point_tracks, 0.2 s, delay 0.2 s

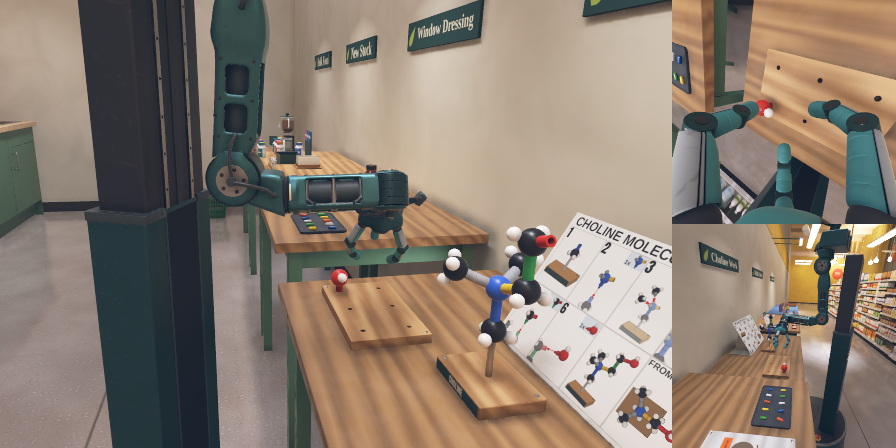R 83 54 1066, -7 70 72, -9 71 -70, 66, tips 0 -42 152, 36 21 153, -36 21 153. Base. Camera 489, 2 -97 -26
0: (380.7, 208.1, 0.980)
1: (373.9, 233.3, 1.096)
2: (372.5, 262.8, 1.035)
3: (0.000, -0.042, 0.152)
4: (0.036, 0.021, 0.153)
5: (-0.036, 0.021, 0.153)
base: (0.000, 0.000, 0.000)

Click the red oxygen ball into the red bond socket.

0: (363.2, 222.8, 1.052)
1: (346.5, 245.1, 1.163)
2: (354.5, 273.6, 1.105)
3: (0.000, -0.041, 0.152)
4: (0.035, 0.020, 0.152)
5: (-0.035, 0.020, 0.152)
